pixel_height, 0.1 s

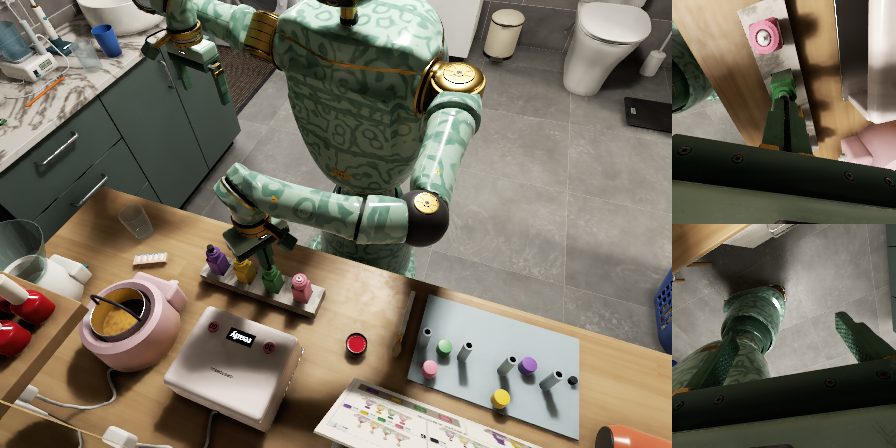R -326 521 808, 0 100 0, -84 0 54, 110. L -170 673 434, 0 100 -1, -77 0 -63, 4. Base. Camera 805, -3 79 61, 100 4 0

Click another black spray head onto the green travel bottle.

R205090284 L268259138500500500503 B500500500
